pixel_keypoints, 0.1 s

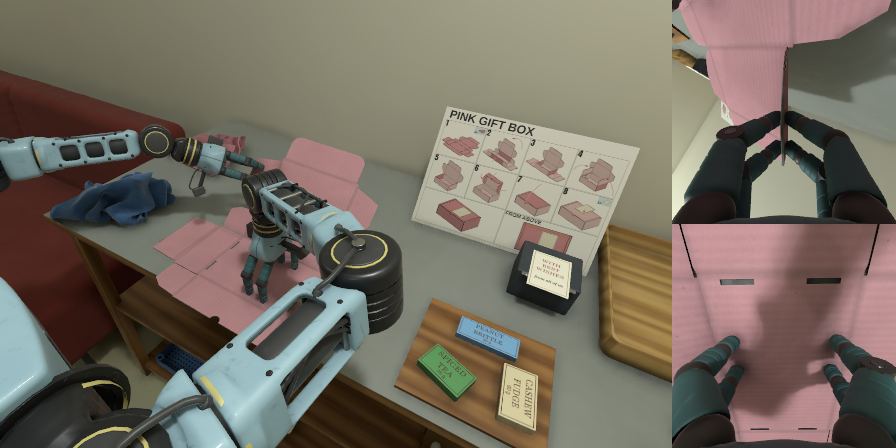R -134 112 801, -5 77 63, -50 53 -69, 93, tips 18 -54 131, 19 55 131, -19 54 131, -19 -55 131. L -193 -122 898, 84 24 49, -46 -16 87, 0, tips 19 7 131, 19 -7 131, -19 -7 131, -19 7 130. Base. Camera 614, 5 -78 -63

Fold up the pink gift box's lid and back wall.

R433518507452559503421605510t500500500i500496501m500503500r500502501 L353400459406422456407425455t500490495i500515492m500515493r500487494 B500500500
